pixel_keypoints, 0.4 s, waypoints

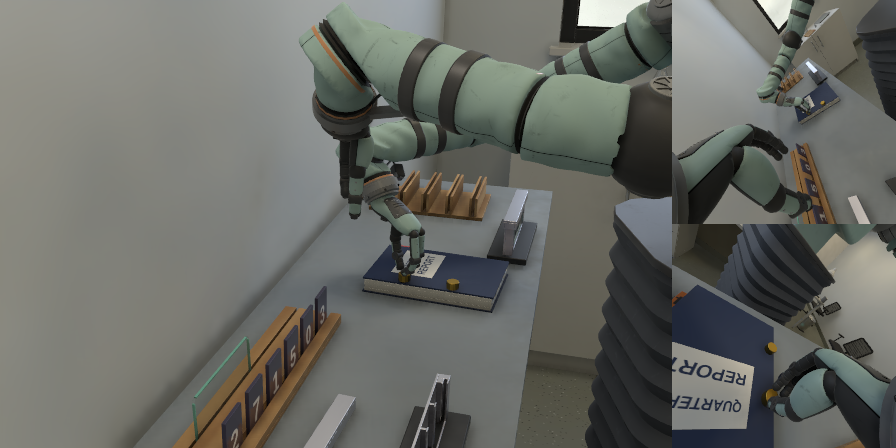R 111 68 1290, -1 94 35, 60 29 -74, 7, tips 13 30 104, 18 50 106, 3 50 105. L 20 -29 894, 0 93 35, 1 35 -93, 55, tips 12 -5 104, 18 -73 105, 4 -73 105. Base. Camera 571, 1 -94 -35

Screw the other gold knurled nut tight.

R569465502559565501576573503t500500500i500501500m500500500 L519302498519478496517444500t500501500m500500499 B500500500
